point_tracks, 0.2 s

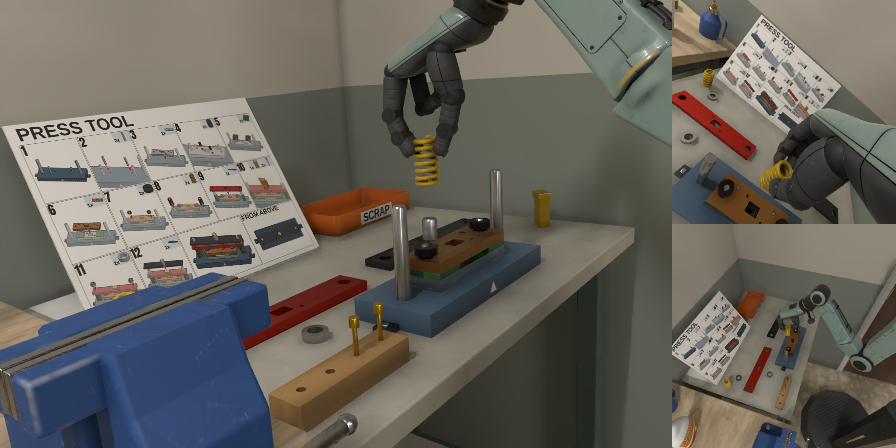R 114 -104 799, 9 96 26, -78 -9 61, 22, tips 20 36 149, 31 75 150, 8 77 150, -14 52 68. Base. Camera 306, -8 -97 -24
0: (419.8, 43.4, 0.768)
1: (439.2, 141.4, 0.786)
2: (410.7, 141.0, 0.812)
3: (0.020, 0.036, 0.149)
4: (0.031, 0.075, 0.150)
5: (0.008, 0.077, 0.150)
6: (-0.014, 0.052, 0.068)
base: (0.000, 0.000, 0.000)

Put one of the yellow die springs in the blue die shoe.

0: (402.7, 34.2, 0.726)
1: (418.3, 138.0, 0.747)
2: (397.8, 138.3, 0.762)
3: (0.021, 0.050, 0.145)
4: (0.030, 0.068, 0.148)
5: (0.008, 0.070, 0.147)
